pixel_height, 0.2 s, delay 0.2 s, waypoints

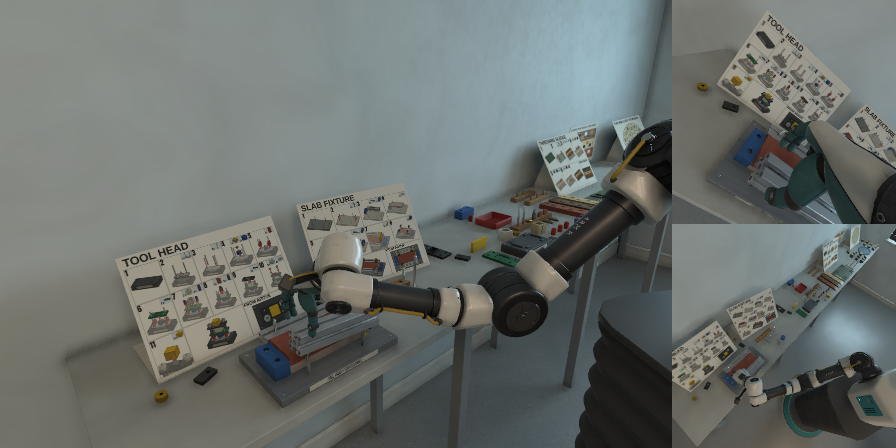R -94 498 771, -7 99 8, -62 -10 78, 62, tips 15 8 124, 24 85 126, 6 85 125, -10 41 66, -21 39 60. Base. Camera 664, -1 35 94, 100 4 0

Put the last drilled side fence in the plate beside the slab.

R300330141500499500499t500501499i500499500m500500500r500500500l500500500 B500500500
